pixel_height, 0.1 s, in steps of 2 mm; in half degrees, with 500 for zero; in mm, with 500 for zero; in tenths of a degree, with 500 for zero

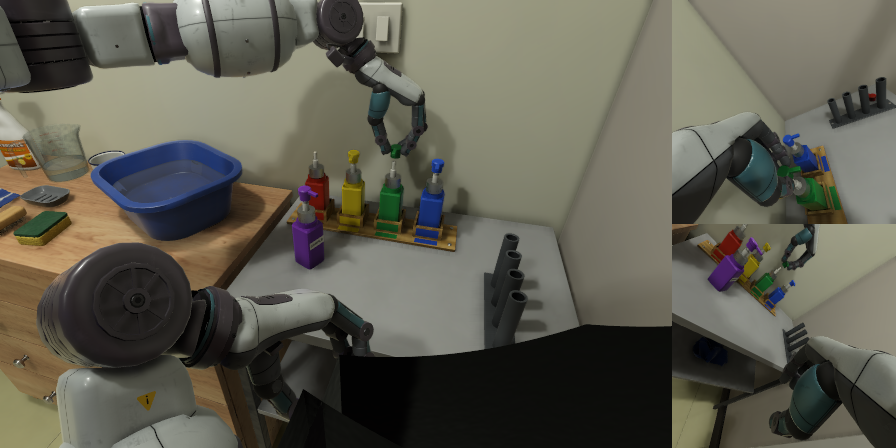R -19 396 249, 35 92 -17, 68 -12 72, 50, tips 22 23 154, 30 93 155, 6 93 154. L 114 301 717, 2 100 0, -100 2 1, 15, tips 21 -40 153, 30 -77 155, 5 -74 154. Base. Camera 1306, -1 57 82, 100 2 0

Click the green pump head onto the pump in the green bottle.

R325387455500500500501t500500500i500499500m500500500 L394145502501500501486t501492498i500508498m500503499 B500500500
